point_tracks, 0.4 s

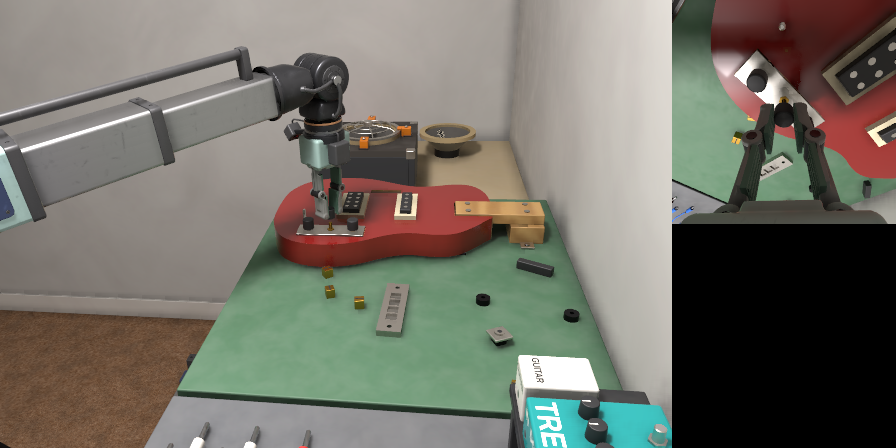R -13 -30 1043, 6 90 43, 75 -32 57, 18. Base. Camera 526, -5 -90 -44
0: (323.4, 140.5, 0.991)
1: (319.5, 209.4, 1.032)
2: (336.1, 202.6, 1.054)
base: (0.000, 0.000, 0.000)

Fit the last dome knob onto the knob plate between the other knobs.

0: (324.1, 145.5, 0.993)
1: (324.0, 212.2, 1.040)
2: (332.6, 208.6, 1.052)
